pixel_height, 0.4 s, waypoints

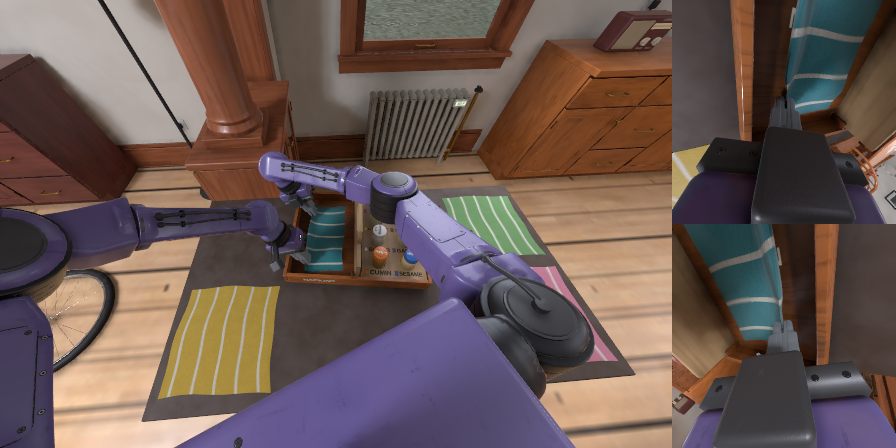R -80 604 477, 42 91 -3, -91 42 5, 2. L -91 604 300, 41 91 -2, 91 -42 -5, 2. Base. Head -25 55. Camera 640, 0 82 57, 100 0 0

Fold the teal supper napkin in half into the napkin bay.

R312210037500500499515 L305257036500500501515 B500500500 E500500
